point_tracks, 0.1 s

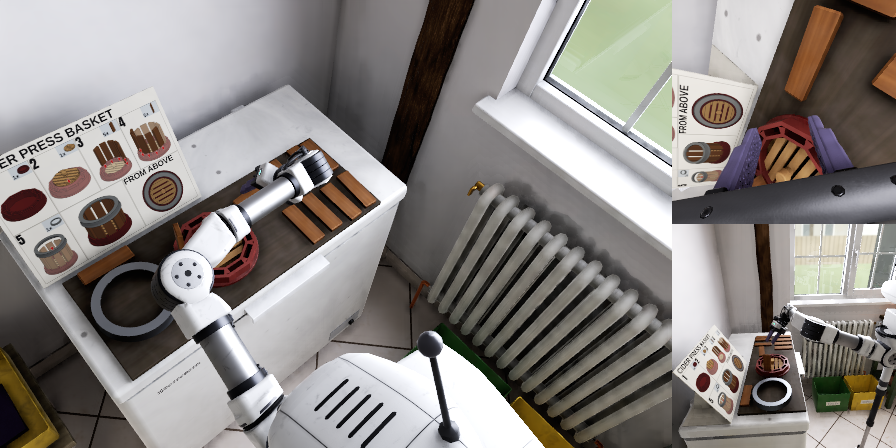R -189 -70 1305, -64 19 75, 75 40 53, 50. Base. Camera 1167, 11 -57 -82
0: (283.8, 180.7, 1.215)
1: (242.5, 186.8, 1.287)
2: (266.9, 199.5, 1.324)
base: (0.000, 0.000, 0.000)

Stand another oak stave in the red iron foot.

0: (304.7, 183.0, 1.260)
1: (263.3, 185.9, 1.330)
2: (287.4, 188.4, 1.374)
